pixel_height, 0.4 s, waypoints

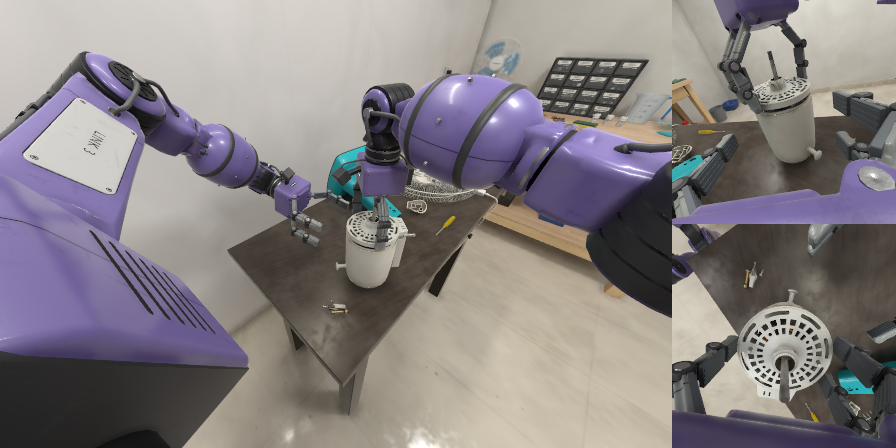R 85 331 398, 0 100 -1, -9 1 100, 118. L -2 350 449, 84 21 -49, -51 1 -86, 128. Camera 500, 0 63 78, 100 0 0

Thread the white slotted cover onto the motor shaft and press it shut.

R372228164500500501493 L334219150
